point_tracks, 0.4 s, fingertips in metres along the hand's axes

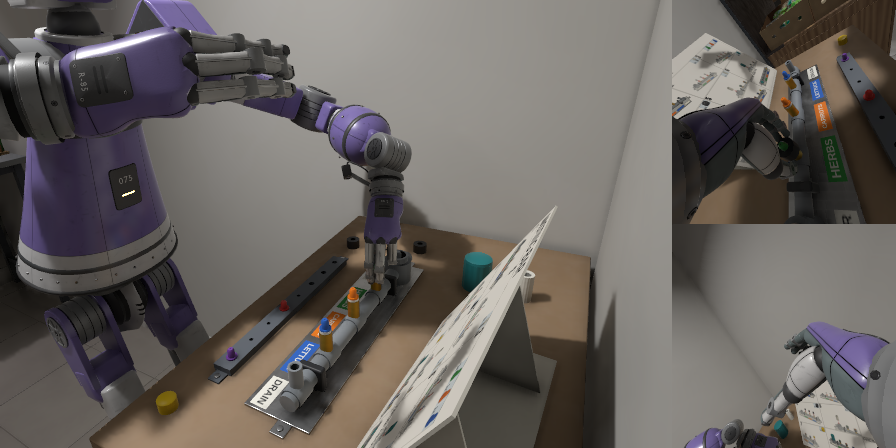R -99 -137 404, 52 -15 84, 83 -13 -54, 96, tips 15 -12 123, 21 106 124, 4 106 125, -13 107 122. L 77 85 812, 5 90 43, 15 -43 89, 42, tips 15 -19 124, 24 -76 126, 7 -76 125, -10 -41 63. Base. Camera 1356, -4 -91 -42
0: (107.5, 55.1, 0.303)
1: (190.1, 96.0, 0.436)
2: (276.7, 57.7, 0.373)
3 thumb: (0.015, -0.012, 0.123)
4 index: (0.021, 0.106, 0.124)
5 middle: (0.004, 0.106, 0.125)
6 ring: (-0.013, 0.107, 0.122)
10: (375.5, 209.9, 0.760)
11: (376.9, 259.6, 0.839)
12: (374.6, 276.7, 0.784)
13 thumb: (0.015, -0.019, 0.124)
14 index: (0.024, -0.076, 0.126)
15 middle: (0.007, -0.076, 0.125)
16 ring: (-0.010, -0.041, 0.063)
base: (0.000, 0.000, 0.000)

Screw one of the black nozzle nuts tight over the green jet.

0: (107.6, 55.0, 0.303)
1: (190.2, 96.0, 0.435)
2: (276.9, 57.8, 0.373)
10: (374.5, 209.9, 0.761)
11: (364.9, 261.6, 0.835)
12: (384.9, 275.1, 0.787)
13 thumb: (0.015, -0.018, 0.124)
14 index: (0.023, -0.076, 0.126)
15 middle: (0.007, -0.075, 0.125)
16 ring: (-0.010, -0.040, 0.066)
